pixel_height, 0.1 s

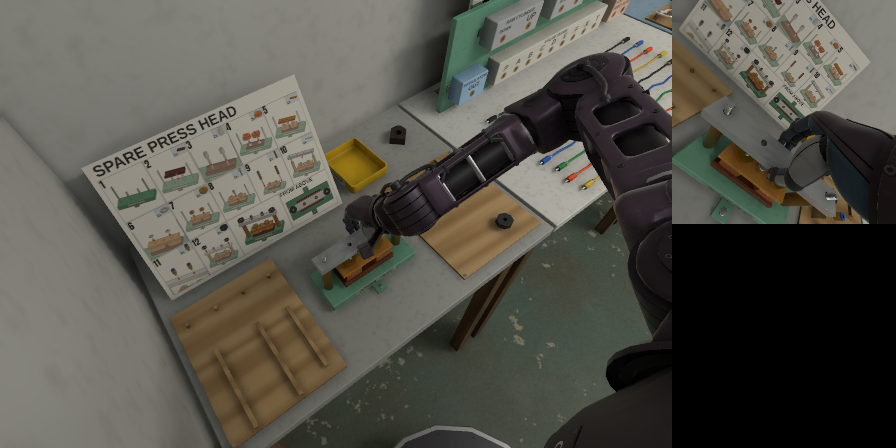R 13 630 417, 0 100 0, -59 0 81, 26, tips 13 19 104, 20 58 105, 6 58 105, -9 36 47, -18 35 42. Base. Camera 741, -5 81 58, 100 6 0

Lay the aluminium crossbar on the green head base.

R361236111500500500501t500498500i500502500m500502500r500500500l500500500 B500500500
